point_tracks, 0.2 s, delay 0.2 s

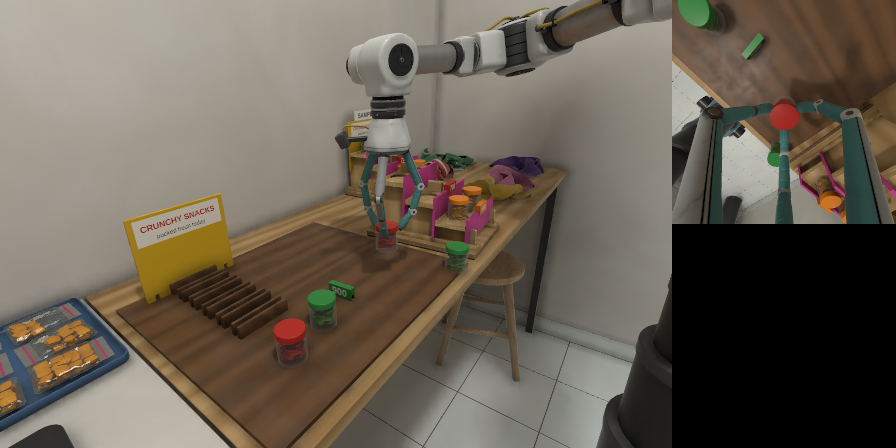R 99 4 687, 5 93 37, 34 -36 87, 39, tips 0 -25 199, 23 13 199, -22 13 199. Base. Camera 370, -6 -93 -36
0: (386.5, 163.8, 0.643)
1: (382.8, 230.9, 0.661)
2: (389.4, 219.9, 0.712)
3: (0.000, -0.025, 0.199)
4: (0.023, 0.013, 0.199)
5: (-0.022, 0.013, 0.199)
base: (0.000, 0.000, 0.000)

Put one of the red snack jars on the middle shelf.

0: (411.3, 122.7, 0.701)
1: (405.3, 184.3, 0.729)
2: (414.1, 179.3, 0.761)
3: (0.000, -0.009, 0.194)
4: (0.003, 0.001, 0.192)
5: (-0.003, 0.000, 0.192)
